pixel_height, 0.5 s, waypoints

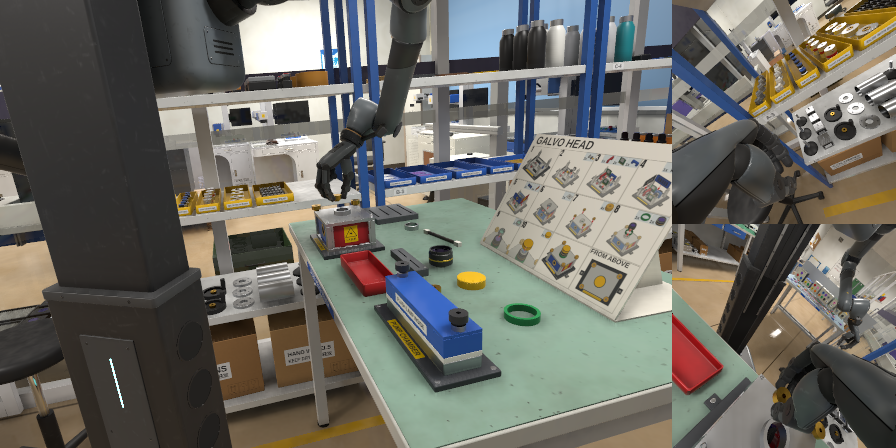R -17 226 1064, 0 100 0, -92 0 -39, 17, tips 16 30 123, 25 63 124, 6 63 124, -14 43 57. L -591 289 1116, 1 100 0, 46 -1 -89, 12, tips 16 -32 123, 25 -61 124, 6 -61 125, -13 -40 67. Base. Camera 377, -2 28 96, 100 8 0

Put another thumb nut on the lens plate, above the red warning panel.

R328197152500433500485t503516496i499492498m500492497r500500500 L133229088t500500500i500500500m500500500r500500500 B500500500
